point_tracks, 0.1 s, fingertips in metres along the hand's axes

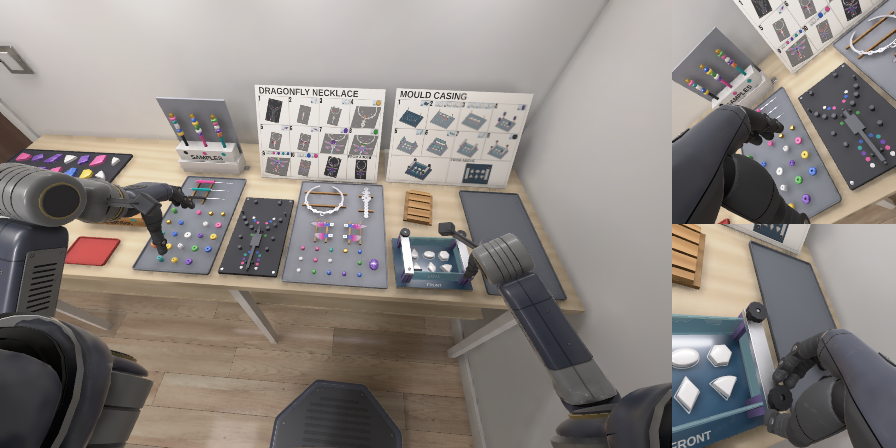R 336 109 646, 0 61 79, 69 -58 44, 28, tips 14 25 125, 23 67 125, 6 69 126, -10 40 59, -22 40 54. L -333 2 544, 0 61 79, -9 79 -61, 96, tips 15 12 123, 21 -106 124, 4 -106 125, -13 -107 122, -28 -104 102. Base. Camera 664, 0 -61 -80
0: (494.5, 240.2, 0.551)
1: (466.4, 273.7, 0.636)
2: (475.2, 261.0, 0.657)
3 thumb: (0.014, 0.025, 0.125)
4 index: (0.023, 0.067, 0.125)
5 middle: (0.006, 0.069, 0.126)
6 ring: (-0.010, 0.040, 0.059)
7 little: (-0.022, 0.040, 0.054)
10: (140.9, 181.9, 0.449)
11: (161.2, 247.8, 0.509)
12: (187.0, 203.4, 0.579)
13 thumb: (0.015, 0.012, 0.123)
14 index: (0.021, -0.106, 0.124)
15 middle: (0.004, -0.106, 0.125)
16 ring: (-0.013, -0.107, 0.122)
17 little: (-0.028, -0.104, 0.102)
base: (0.000, 0.000, 0.000)

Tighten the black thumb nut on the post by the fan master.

0: (495.2, 240.9, 0.549)
1: (471.3, 276.5, 0.630)
2: (471.1, 259.5, 0.659)
3 thumb: (0.015, 0.025, 0.125)
4 index: (0.023, 0.068, 0.126)
5 middle: (0.006, 0.068, 0.126)
6 ring: (-0.010, 0.040, 0.063)
7 little: (-0.021, 0.038, 0.057)
10: (140.6, 182.1, 0.447)
11: (161.0, 248.1, 0.507)
12: (186.8, 203.5, 0.578)
